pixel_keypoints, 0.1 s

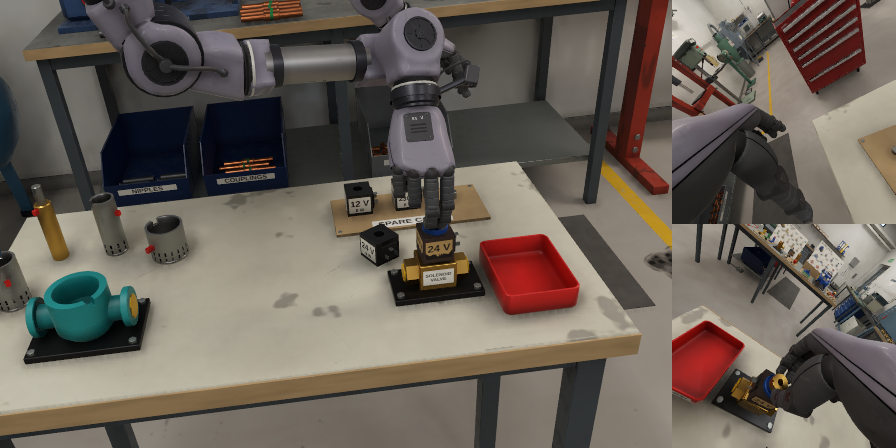R 129 -15 876, 7 84 54, 5 54 -84, 17, tips 15 31 124, 22 65 125, 5 61 125, -11 40 63, -27 38 57. L 173 -229 1181, 8 84 54, -95 22 -21, 96, tips 15 12 123, 26 -105 124, 5 -106 125, -16 -106 122, -40 -102 103. Camera 589, -8 -84 -54

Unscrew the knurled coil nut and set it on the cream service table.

R596357501591476493601487509t501512497i499492498m500495498r500500498l500500499 L596206500566315500625298500
